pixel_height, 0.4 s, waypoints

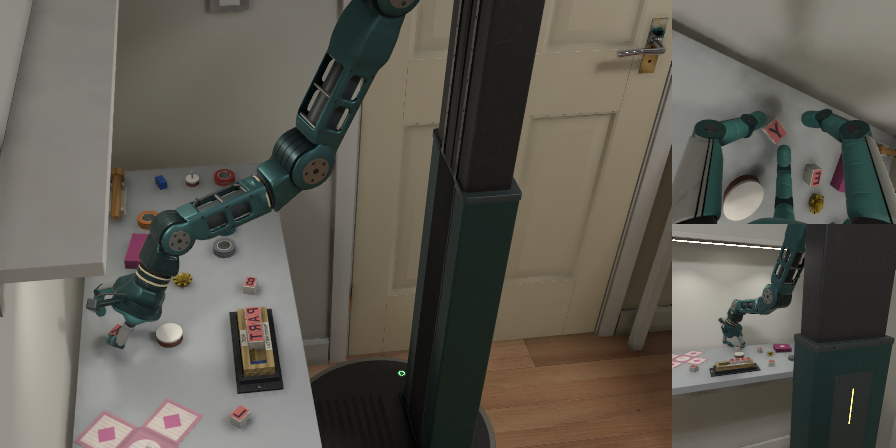R -367 1218 1221, -51 82 26, 3 -28 96, 48, tips 0 -32 153, 28 16 153, -27 16 152. Base. Camera 1258, 2 62 78, 100 -3 0

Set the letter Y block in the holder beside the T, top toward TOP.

R114324033500500500501t500500500i501500500m500500500 B500500500
